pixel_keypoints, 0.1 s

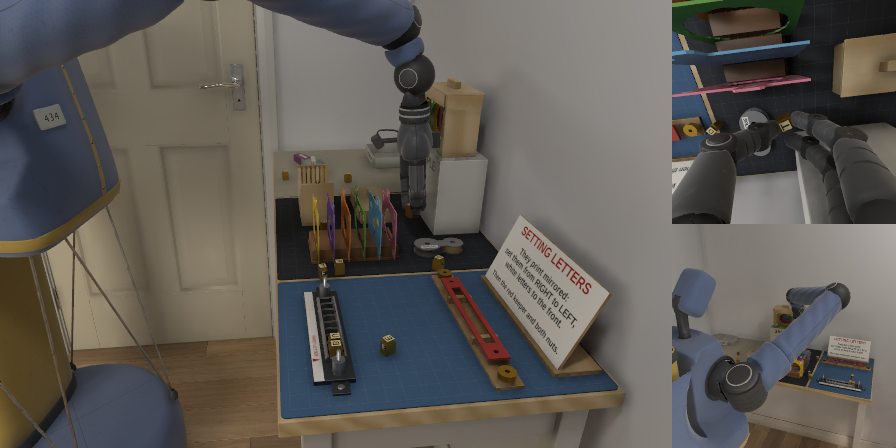R 165 -42 1060, 7 90 43, 6 -43 90, 8, tips 0 -16 176, 15 17 179, -15 12 177. Base. Camera 481, 0 -91 -41

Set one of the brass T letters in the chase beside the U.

R575353454576443460574438454t500506498i500492497m500498499 B500500500
